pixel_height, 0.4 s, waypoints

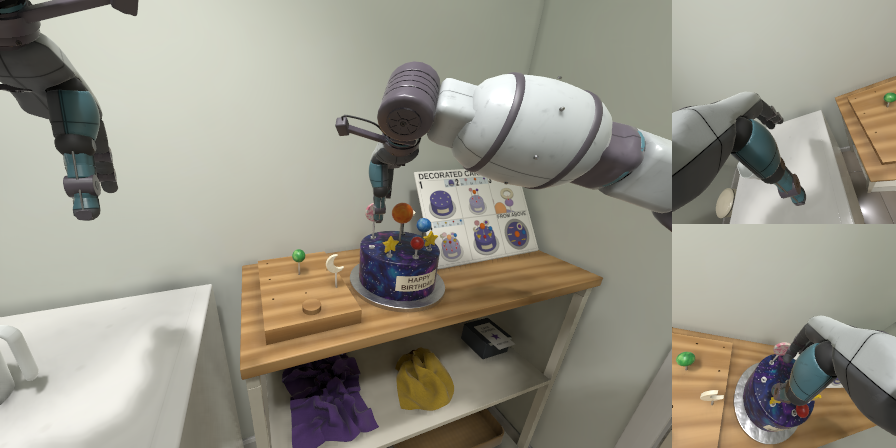R 96 176 571, -3 99 11, 13 -10 99, 26, tips 21 27 154, 22 93 155, 9 54 93. L -306 79 327, 0 100 0, 57 0 -82, 119, tips 21 14 152, 30 -130 154, 6 -130 154. Camera 402, 0 35 94, 100 0 0

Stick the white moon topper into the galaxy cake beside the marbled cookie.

R353221199498486498493t500505500i500496500m499500500 L093191323
